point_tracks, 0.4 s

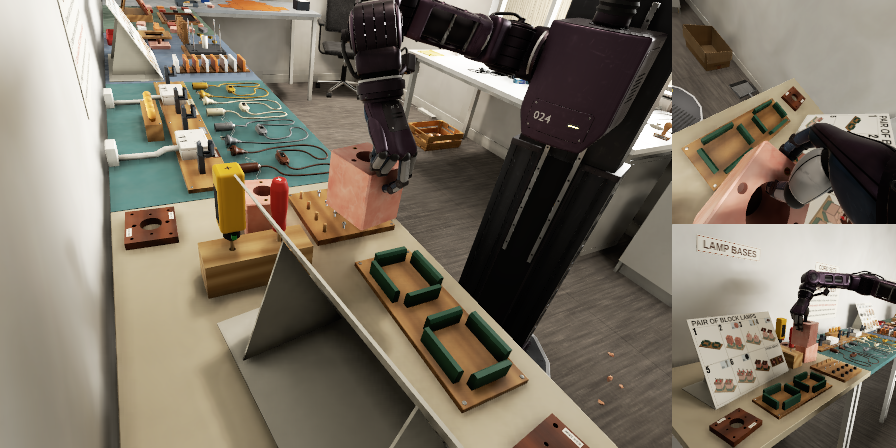R 71 -72 608, -25 65 72, 54 71 -46, 23, tips 14 22 104, 21 57 105, 7 58 105, -9 36 47, -18 35 43. Base. Camera 519, 10 -81 -57
0: (411.4, 108.2, 0.522)
1: (373.1, 166.7, 0.618)
2: (389.7, 185.1, 0.598)
3: (0.014, 0.022, 0.104)
4: (0.021, 0.057, 0.105)
5: (0.007, 0.058, 0.105)
6: (-0.009, 0.036, 0.047)
7: (-0.018, 0.035, 0.043)
base: (0.000, 0.000, 0.000)

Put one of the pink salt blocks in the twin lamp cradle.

0: (459.0, 147.1, 0.494)
1: (414.1, 203.8, 0.589)
2: (425.3, 217.5, 0.576)
3: (0.018, 0.054, 0.089)
4: (0.018, 0.039, 0.099)
5: (0.004, 0.040, 0.098)
6: (-0.009, 0.036, 0.046)
